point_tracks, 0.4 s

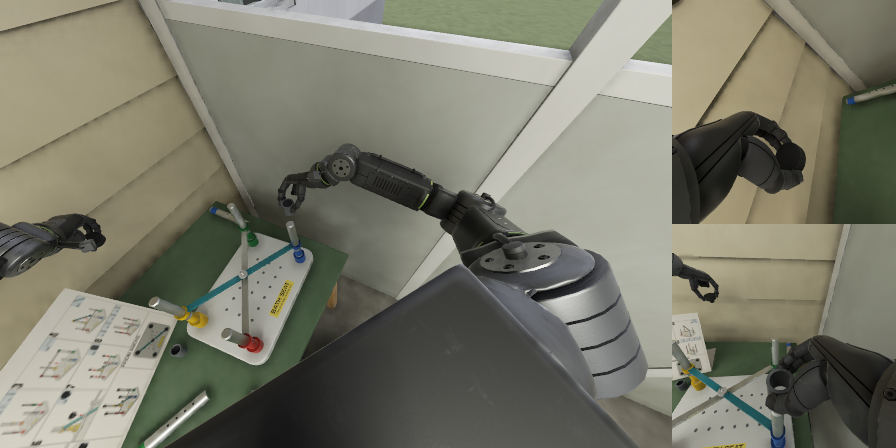R -132 -52 605, -43 81 39, -72 -57 39, 27, tips 12 16 104, 20 55 105, 5 57 105, -8 36 47, -18 35 43. L -593 37 545, -26 47 85, 34 86 -37, 32, tips 13 -16 104, 20 -61 105, 5 -61 105, -9 -36 47, -18 -35 43. Base. Camera 833, 0 -56 -83
0: (303.0, 163.1, 0.558)
1: (291.9, 208.5, 0.596)
2: (280.9, 199.1, 0.614)
3: (0.012, 0.016, 0.104)
4: (0.020, 0.055, 0.105)
5: (0.005, 0.057, 0.105)
6: (-0.008, 0.036, 0.047)
7: (-0.018, 0.035, 0.043)
10: (51.0, 213.5, 0.444)
11: (90.5, 247.9, 0.535)
12: (91.9, 228.8, 0.555)
13: (0.013, -0.016, 0.104)
14: (0.020, -0.061, 0.105)
15: (0.005, -0.061, 0.105)
16: (-0.009, -0.036, 0.047)
17: (-0.018, -0.035, 0.043)
base: (0.000, 0.000, 0.000)

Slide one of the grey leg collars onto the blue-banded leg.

0: (301.9, 163.5, 0.555)
1: (289.1, 207.6, 0.596)
2: (281.6, 201.2, 0.608)
3: (0.013, 0.031, 0.101)
4: (0.019, 0.049, 0.104)
5: (0.005, 0.050, 0.103)
6: (-0.008, 0.036, 0.046)
7: (-0.018, 0.034, 0.043)
10: (48.6, 214.8, 0.442)
11: (89.1, 246.2, 0.536)
12: (90.1, 232.6, 0.550)
13: (0.017, -0.046, 0.094)
14: (0.018, -0.046, 0.101)
15: (0.005, -0.047, 0.100)
16: (-0.009, -0.035, 0.047)
17: (-0.018, -0.035, 0.042)
base: (0.002, -0.004, -0.005)
